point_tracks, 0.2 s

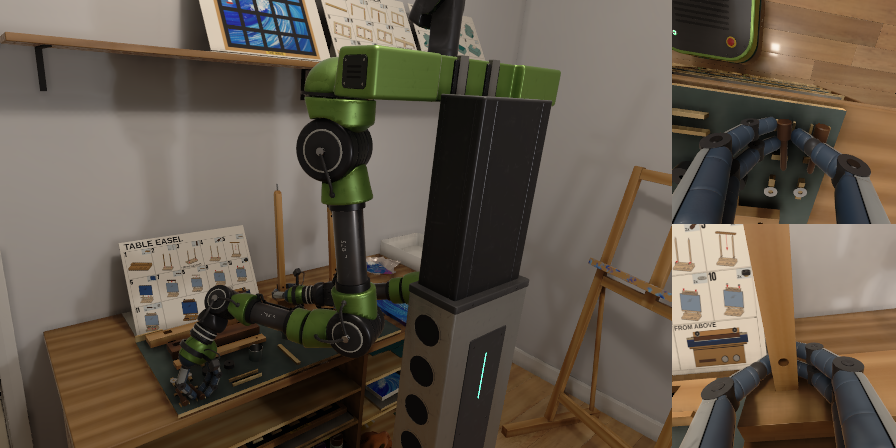R -192 231 1566, -60 1 80, 79 -12 59, 9, tips 0 -13 145, 12 13 146, -12 13 146. L -339 414 1122, -7 95 30, -76 15 -64, 12, tips 0 16 145, 12 -16 146, -12 -10 147. Base. Camera 773, 6 -95 -29
0: (297.9, 293.7, 1.470)
1: (275.8, 290.6, 1.557)
2: (283.0, 288.8, 1.574)
3: (0.000, -0.013, 0.145)
4: (0.012, 0.013, 0.146)
5: (-0.012, 0.013, 0.146)
10: (197.0, 347.9, 1.087)
11: (192.0, 392.6, 1.112)
12: (204.3, 387.6, 1.132)
13: (0.000, 0.016, 0.145)
14: (0.012, -0.016, 0.146)
15: (-0.012, -0.010, 0.147)
base: (0.000, 0.000, 0.000)

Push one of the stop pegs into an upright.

0: (298.1, 294.3, 1.470)
1: (277.1, 291.1, 1.560)
2: (282.1, 289.9, 1.572)
3: (0.000, -0.002, 0.140)
4: (0.012, 0.003, 0.142)
5: (-0.012, 0.002, 0.142)
10: (197.1, 348.9, 1.087)
11: (194.7, 392.6, 1.117)
12: (202.4, 389.4, 1.129)
13: (0.000, 0.010, 0.143)
14: (0.012, -0.013, 0.145)
15: (-0.012, -0.008, 0.146)
